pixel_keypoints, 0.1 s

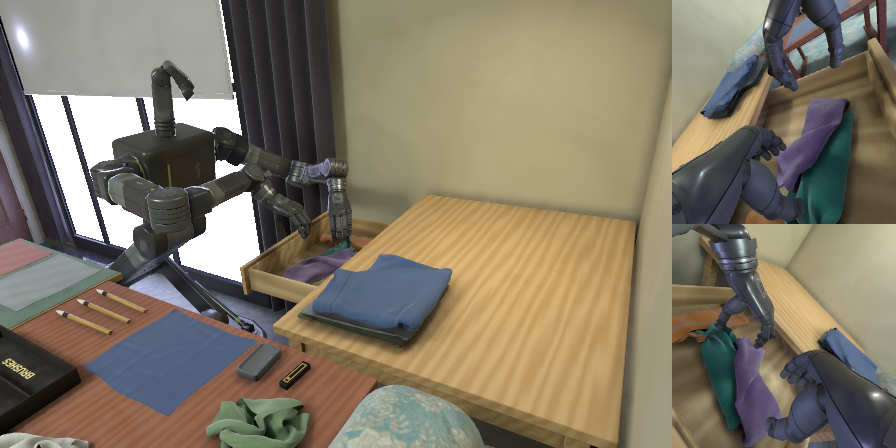R -127 28 1441, 15 92 37, 96 -5 -27, 58, tips 15 10 124, 21 83 125, 4 83 126, -13 84 121, -28 86 109. L 1 33 1542, 7 92 38, -2 -38 93, 72, tips 15 -4 124, 21 -91 125, 4 -90 125, -12 -89 121, -28 -91 109. Base. Camera 1413, -7 -92 -40

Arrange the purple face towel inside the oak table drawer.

R451458500446513501471511499t500500500i500500500m500500500r500500500l500500500 L496462499497506494501519500t500497500i500503500m500504500r500504500l500502500 B500500500
